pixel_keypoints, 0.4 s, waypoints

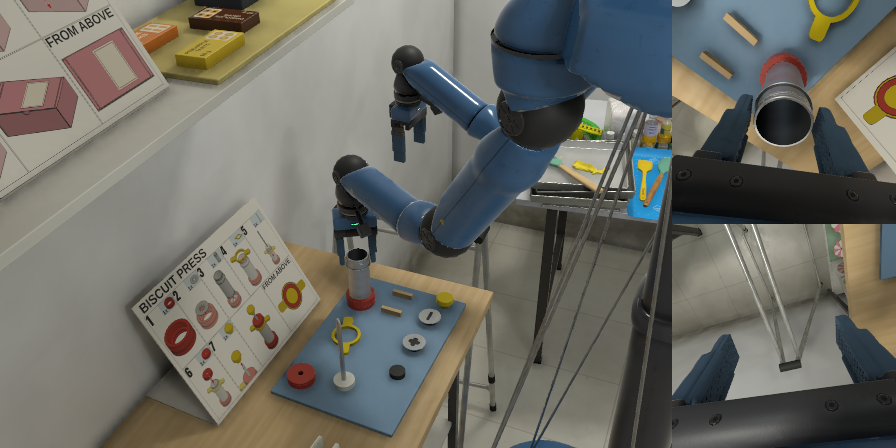R 182 -189 1818, 8 82 57, -53 52 -67, 94. L 48 74 1676, 8 82 57, -100 9 0, 59. Base. Camera 1165, -8 -82 -57

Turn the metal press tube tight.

R571318500 L517482500507549500533544500 B500500500
